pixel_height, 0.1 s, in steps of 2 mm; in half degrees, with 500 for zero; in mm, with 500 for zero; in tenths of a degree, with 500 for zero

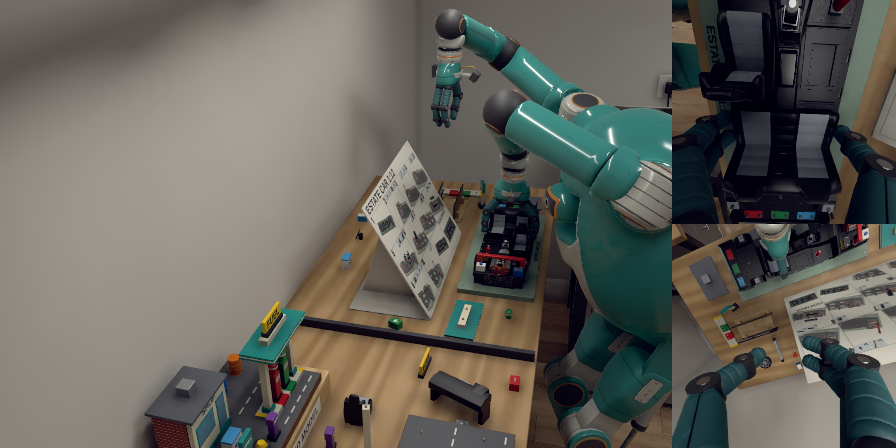R 258 558 1659, 0 100 1, -57 1 -82, 40, tips 0 -29 145, 12 28 147, -12 28 147. L 411 845 1570, 0 100 1, -95 0 33, 109, tips 0 64 145, 12 -63 146, -12 -62 146. Base. Camera 1688, -3 46 89, 100 6 0

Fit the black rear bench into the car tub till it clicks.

R447117565500500500499t500500500i500500500m500500500 L509229421500500500507t500505500i500494500m500494500 B500500500
